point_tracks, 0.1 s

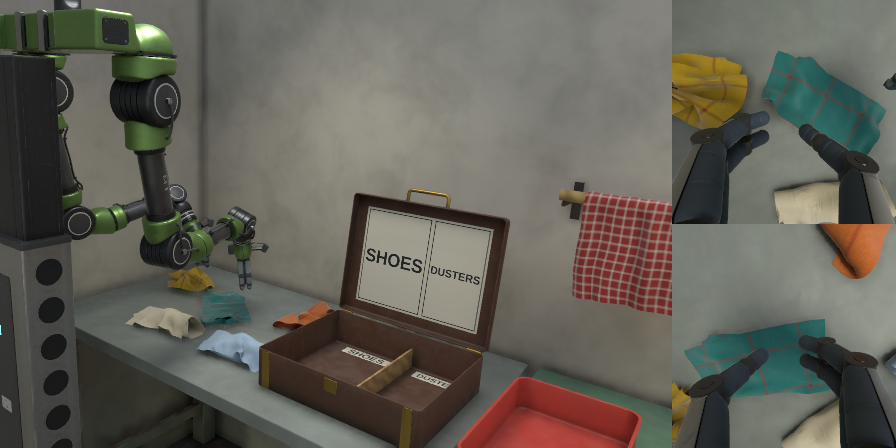R -299 192 1919, 4 97 25, 20 24 -95, 33, tips 0 -26 146, 12 24 147, -12 24 147. L -458 127 2001, 19 90 40, 66 19 -73, 31, tips 0 25 145, 12 -24 146, -12 -23 146. Base. Camera 1532, 5 -97 -23
0: (241.3, 246.4, 1.890)
1: (243.7, 278.7, 1.945)
2: (244.5, 284.0, 1.894)
3: (0.000, -0.026, 0.146)
4: (0.012, 0.024, 0.147)
5: (-0.012, 0.024, 0.147)
10: (191.5, 228.7, 1.953)
11: (205.2, 261.8, 1.982)
12: (197.8, 258.3, 2.019)
13: (0.000, 0.025, 0.145)
14: (0.012, -0.024, 0.146)
15: (-0.012, -0.023, 0.146)
base: (0.000, 0.000, 0.000)

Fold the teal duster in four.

0: (241.5, 250.3, 1.883)
1: (243.4, 282.6, 1.938)
2: (244.3, 288.1, 1.888)
4: (0.012, 0.025, 0.147)
5: (-0.012, 0.024, 0.146)
10: (196.5, 228.3, 1.969)
11: (209.4, 260.9, 2.004)
12: (199.8, 257.8, 2.035)
14: (0.012, -0.023, 0.146)
15: (-0.012, -0.024, 0.146)
